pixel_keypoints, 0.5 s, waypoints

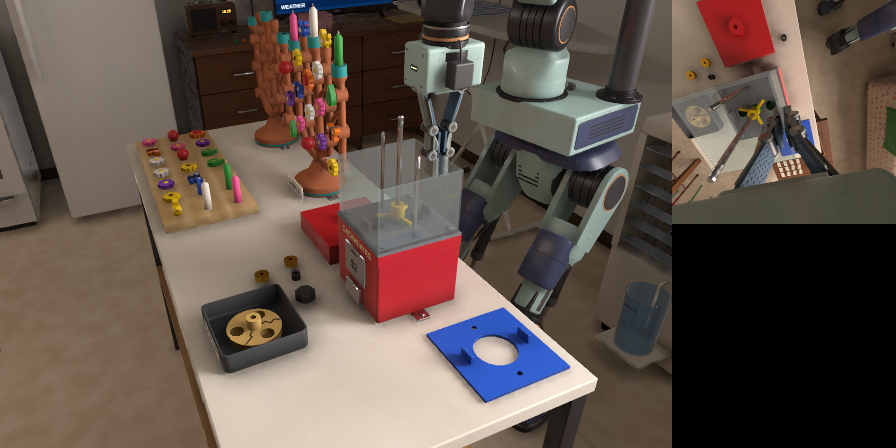R 155 -95 864, 2 86 50, 91 -22 34, 3. Base. Camera 578, -3 -86 -51

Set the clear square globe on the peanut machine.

R604296501593411502603408500 B500500500
